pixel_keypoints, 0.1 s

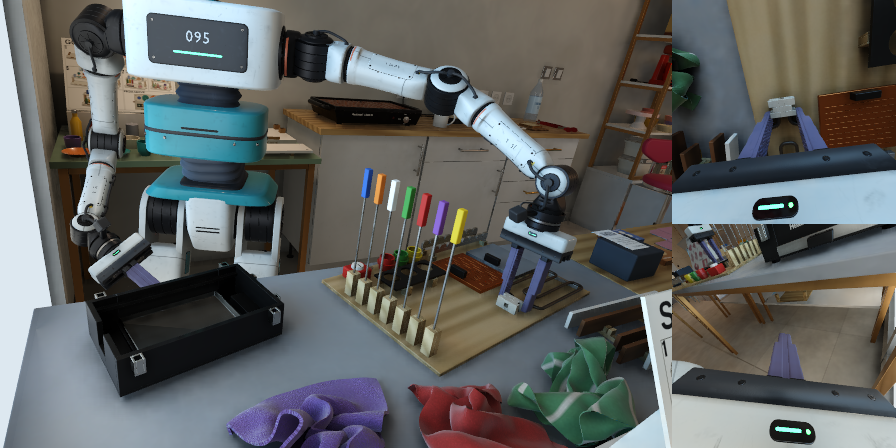R -371 166 967, 79 59 -17, -58 62 -53, 0. L 377 158 923, -16 93 34, -60 -37 71, 43. Base. Camera 1241, 11 -92 -38

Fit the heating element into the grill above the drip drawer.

R293561500336604502327618498 L697516486668587483691605490 B500500500
